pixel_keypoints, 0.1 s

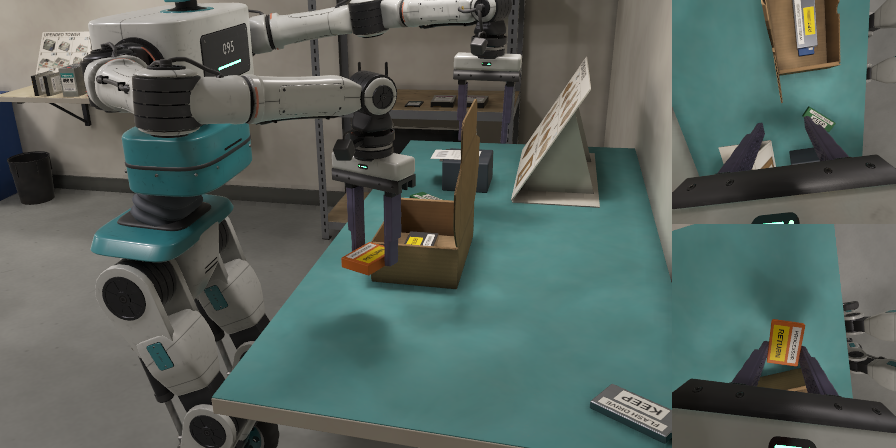R 63 46 1134, 4 93 37, -77 -21 60, 55. L 306 -184 1456, 2 92 38, -96 -10 27, 75. Base. Camera 1379, -5 -93 -38

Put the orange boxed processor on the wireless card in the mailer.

R551414549570519553533510541 L648282499622366499668369499 B500500500
